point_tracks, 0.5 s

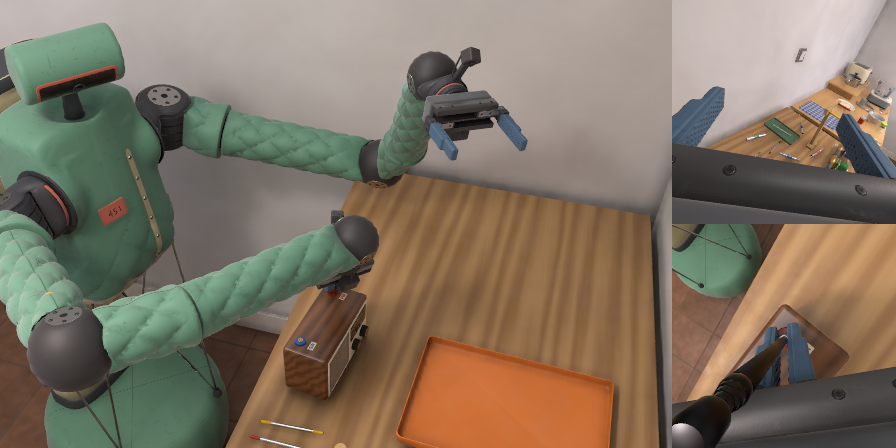R -7 121 1477, -19 45 87, 90 -28 34, 9. L 234 -121 1149, 31 65 -69, -95 15 -29, 110. Base. Camera 1171, 0 -77 -63
0: (343.3, 259.5, 1.372)
1: (325.0, 285.9, 1.472)
2: (337.8, 281.5, 1.482)
10: (452.7, 103.3, 1.232)
11: (447.7, 150.2, 1.131)
12: (521.8, 140.4, 1.168)
base: (0.000, 0.000, 0.000)

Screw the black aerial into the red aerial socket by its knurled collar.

0: (322.2, 260.3, 1.370)
1: (326.5, 282.6, 1.479)
2: (336.0, 284.6, 1.474)
10: (452.8, 103.5, 1.232)
11: (447.7, 150.4, 1.130)
12: (521.8, 140.7, 1.168)
